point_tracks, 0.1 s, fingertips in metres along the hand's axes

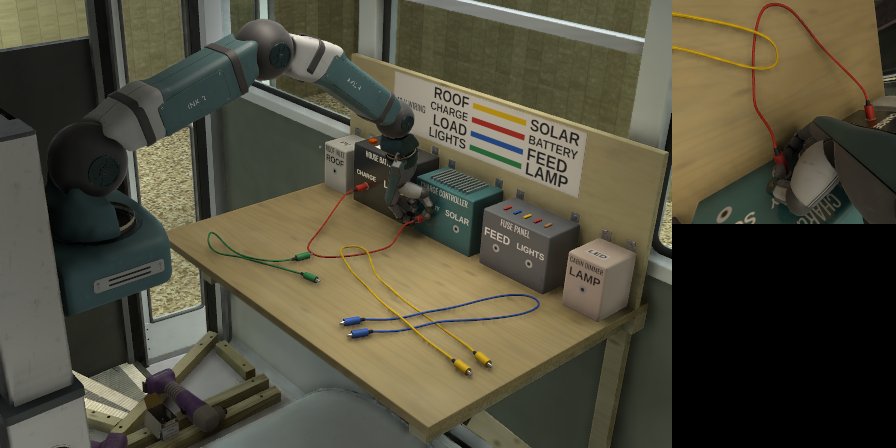R 186 -8 1766, 70 69 19, -57 38 73, 2, tips 20 34 106, 19 57 108, 6 45 63. Base. Camera 806, 1 -90 -44
0: (385.1, 178.2, 1.743)
1: (428.4, 217.0, 1.758)
2: (421.4, 221.1, 1.774)
3 thumb: (0.020, 0.034, 0.106)
4 index: (0.019, 0.057, 0.108)
5 middle: (0.006, 0.045, 0.063)
base: (0.000, 0.000, 0.000)

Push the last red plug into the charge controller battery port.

0: (388.6, 176.1, 1.748)
1: (431.5, 214.9, 1.763)
2: (425.2, 218.7, 1.777)
3 thumb: (0.019, 0.052, 0.095)
4 index: (0.022, 0.039, 0.096)
